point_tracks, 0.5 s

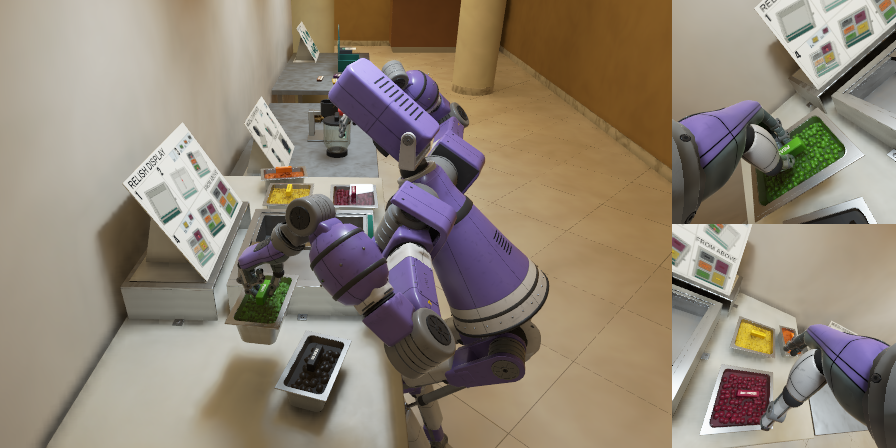R 74 -281 1582, 1 87 49, -91 -20 35, 96, tips 15 -12 123, 24 105 124, 6 106 125, -10 40 66. L -147 133 998, -2 87 49, 98 11 -17, 11, tips 16 -34 124, 24 -60 125, 6 -59 125, -10 -43 56. Base. Camera 817, 0 -87 -49
0: (358.7, 97.9, 1.523)
1: (375.1, 137.6, 1.562)
2: (341.3, 132.8, 1.603)
3: (0.015, -0.012, 0.123)
4: (0.024, 0.105, 0.124)
5: (0.006, 0.106, 0.125)
6: (-0.010, 0.040, 0.066)
10: (258.7, 238.3, 0.939)
11: (269.5, 290.2, 0.996)
12: (255.0, 288.1, 1.001)
13: (0.016, -0.034, 0.124)
14: (0.024, -0.060, 0.125)
15: (0.006, -0.059, 0.125)
16: (-0.010, -0.043, 0.056)
base: (0.000, 0.000, 0.000)

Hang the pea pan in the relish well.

0: (358.9, 97.8, 1.524)
1: (375.3, 137.5, 1.562)
2: (341.6, 132.7, 1.603)
4: (0.023, 0.106, 0.124)
10: (259.1, 237.3, 0.938)
11: (267.4, 288.9, 0.996)
12: (257.9, 287.5, 0.999)
13: (0.018, -0.053, 0.117)
14: (0.022, -0.050, 0.122)
15: (0.006, -0.049, 0.120)
base: (0.002, -0.077, 0.034)
